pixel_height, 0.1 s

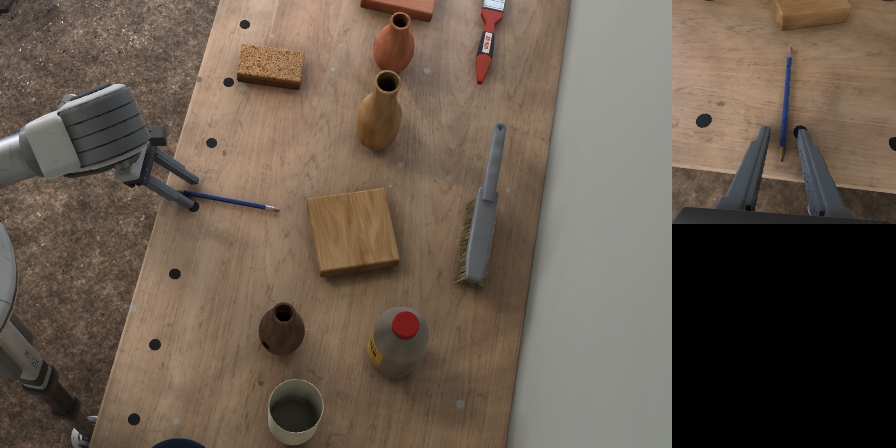R -105 1683 750, 65 75 -11, -16 0 -99, 32. Camera 1698, 8 92 38, 100 -8 0

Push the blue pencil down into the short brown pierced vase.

R187189015500500500475
